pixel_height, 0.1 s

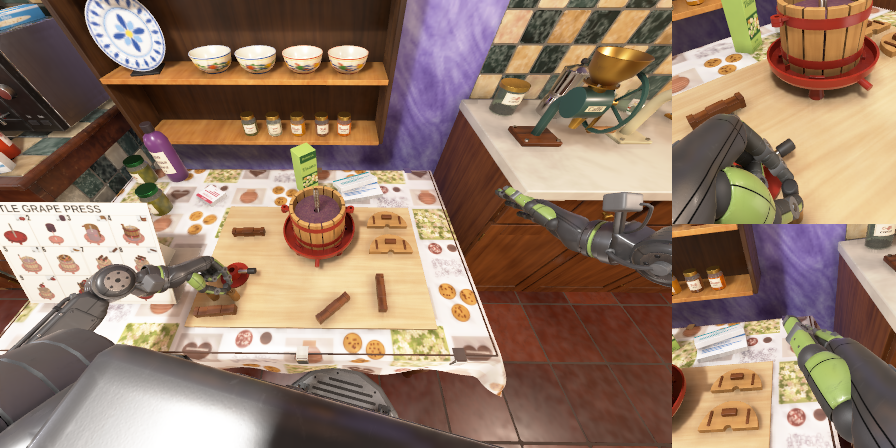R 331 390 299, -63 74 22, 32 -1 95, 28, tips 55 104 74, 26 141 100, 5 154 102, -18 145 97, -40 123 85. L -291 583 260, 48 86 -14, -29 0 -96, 3, tips 15 -34 124, 16 -60 125, 6 -44 69, -10 -40 61, -21 -39 55. Base. Camera 675, 0 78 63, 100 0 0

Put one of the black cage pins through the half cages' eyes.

R494228286i500503496m500500500r500499501l500500500 L223279121500500500498t501487495i502514495m500500498r500500498l500500499 B500500500
